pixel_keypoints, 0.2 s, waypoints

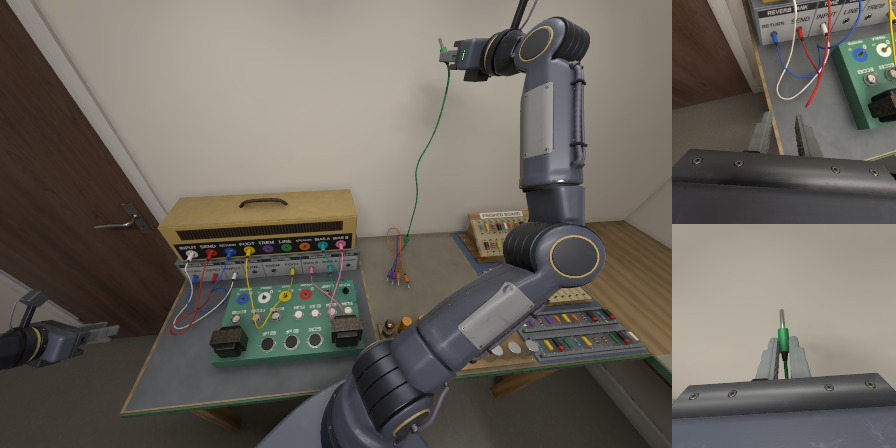R 262 -390 521, -31 -55 78, 95 -21 23, 12. L -565 258 550, 14 22 96, 97 15 -18, 28. Base. Head -40 41. Camera 760, 0 -75 -66

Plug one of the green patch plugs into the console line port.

R655246500607249502615249497 L201676500 B500500500
